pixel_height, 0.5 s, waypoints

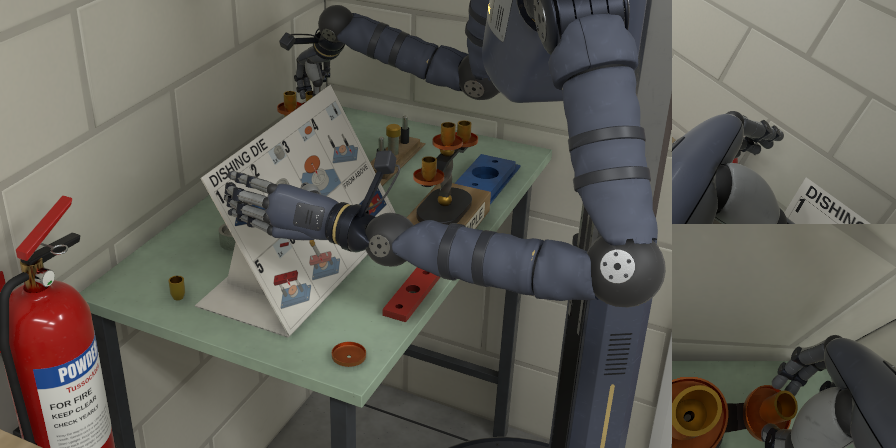R -68 848 1959, 0 100 0, -43 0 90, 33, tips 14 22 124, 24 71 125, 7 71 125, -10 40 66, -22 39 59. L -108 685 1261, -42 18 89, 88 32 35, 96, tips 15 12 123, 21 -106 124, 4 -106 125, -13 -107 122, -28 -104 102. Base. Camera 989, -1 51 86, 100 2 0

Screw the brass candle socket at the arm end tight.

R310095142500463500501t499500500i501500500m500500500r500500500l501500501 L270183303 B500500500
